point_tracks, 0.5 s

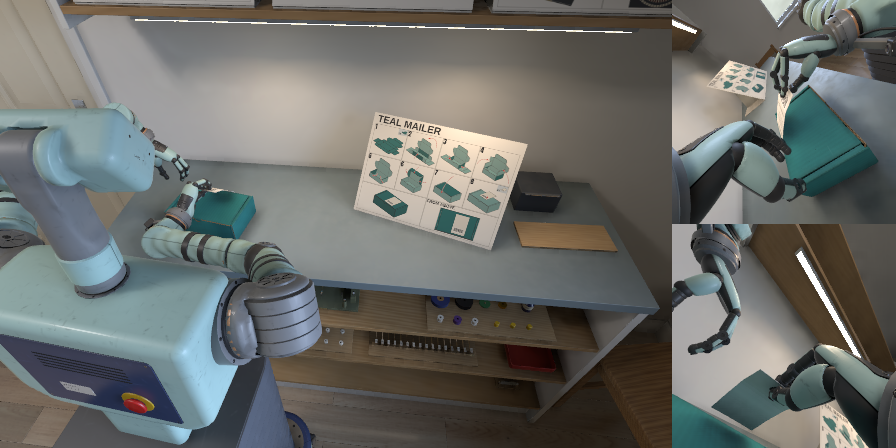R -364 -97 1058, 28 -26 92, 28 -90 -34, 0, tips 14 34 104, 19 41 105, 4 45 104. L -477 -140 1121, 2 71 70, -100 -3 6, 34, tips 13 -16 104, 18 -63 105, 4 -63 105. Base. Camera 820, -1 -71 -71
0: (175.8, 196.8, 0.947)
1: (203.8, 191.5, 1.061)
2: (204.9, 184.8, 1.054)
3: (0.014, 0.034, 0.104)
4: (0.019, 0.041, 0.105)
5: (0.004, 0.045, 0.104)
10: (159.3, 140.5, 1.037)
11: (164.4, 175.3, 1.123)
12: (182.2, 175.8, 1.119)
13: (0.013, -0.016, 0.104)
14: (0.018, -0.063, 0.105)
15: (0.004, -0.063, 0.105)
base: (0.000, 0.000, 0.000)

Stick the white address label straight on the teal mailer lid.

0: (176.6, 202.9, 0.958)
1: (204.5, 197.2, 1.073)
2: (205.7, 190.5, 1.066)
3: (0.020, 0.051, 0.097)
4: (0.017, 0.031, 0.100)
5: (0.004, 0.040, 0.102)
10: (177.5, 144.4, 1.030)
11: (181.3, 179.1, 1.116)
12: (199.1, 179.7, 1.113)
14: (0.019, -0.063, 0.105)
